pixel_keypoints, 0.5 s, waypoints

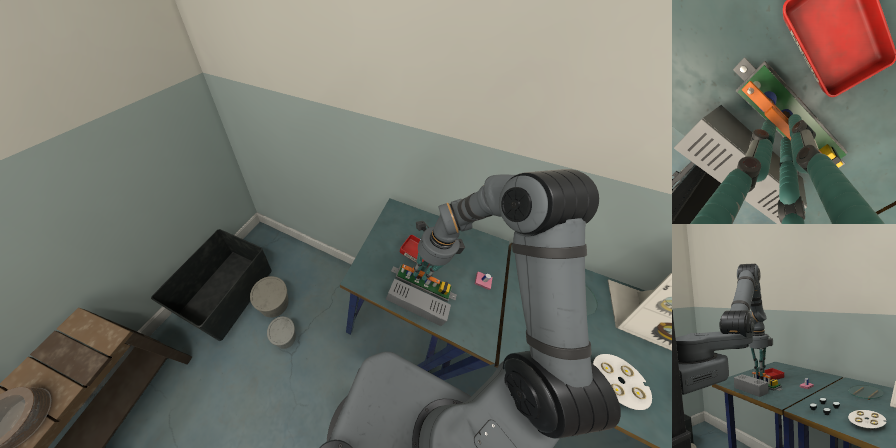R 294 168 825, 0 63 78, 48 -68 55, 19. Camera 814, 0 -63 -78

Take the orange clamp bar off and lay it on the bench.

R607536468593570474595560468
